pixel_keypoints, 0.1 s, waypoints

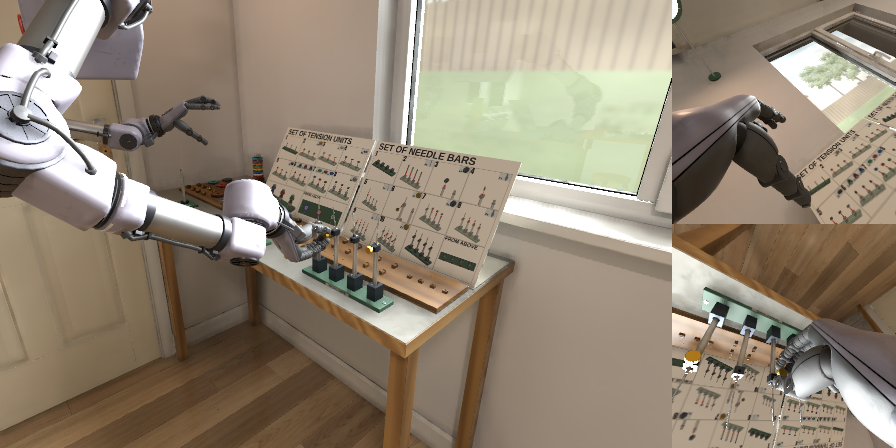R -24 24 802, 71 -20 67, -28 80 53, 8, tips 14 36 124, 21 59 125, 5 59 125, -12 43 56, -28 40 51. L -384 -305 1173, 85 23 48, -41 86 31, 96, tips 15 12 123, 26 -105 124, 5 -106 125, -16 -106 122, -40 -102 103. Base. Camera 434, 1 -94 -35

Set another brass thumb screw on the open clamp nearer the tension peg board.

R442535503490510505487520500t501509497i500495499m500496498r500500500l500500500 L333328500368376500380323500t500500500i500500500m500500500 B500500500
